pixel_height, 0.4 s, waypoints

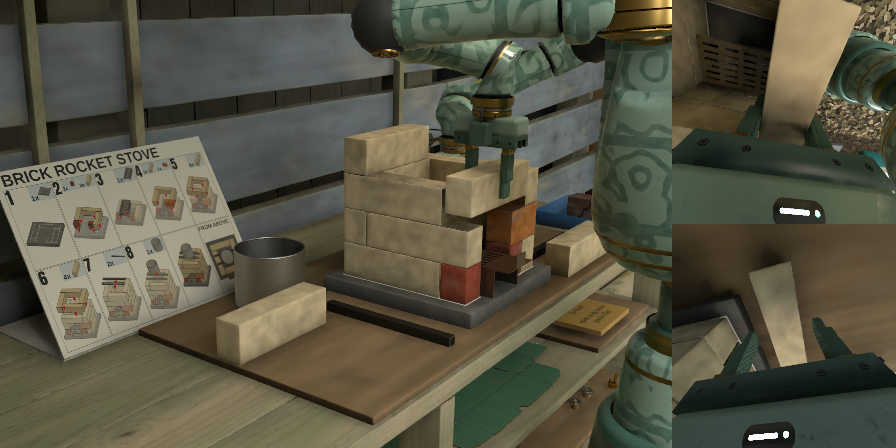R 243 434 1649, 0 100 -1, 62 1 79, 76. L 251 314 1328, 0 100 0, 79 0 -62, 49. Base. Camera 528, 0 27 96, 100 0 0

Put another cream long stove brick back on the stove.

R463232046500501500500 L485198194500500500490 B500500500
